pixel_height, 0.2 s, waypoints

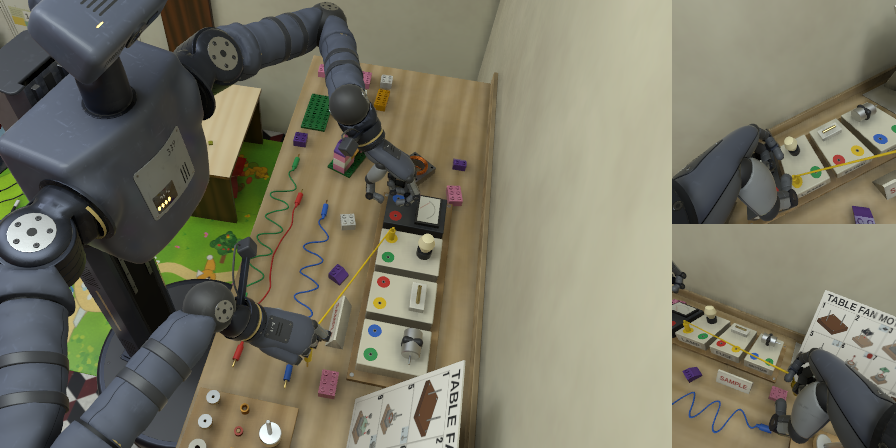R -31 929 441, 8 94 32, 97 1 -26, 14, tips 18 27 107, 18 69 109, 7 44 75, -10 40 66, -21 39 60. L 139 932 722, -5 97 -25, -98 0 21, 11, tips 17 -28 106, 17 -66 108, 7 -43 74, -10 -41 66, -21 -39 59. Base. Camera 1104, 3 81 59, 100 -4 0

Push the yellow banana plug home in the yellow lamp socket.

R297337177502503498498t500500500i499494496m500500500r500500500l499500499 L388205173501499499501t500501500i500500500m500500498r500500500l500500500 B500500501
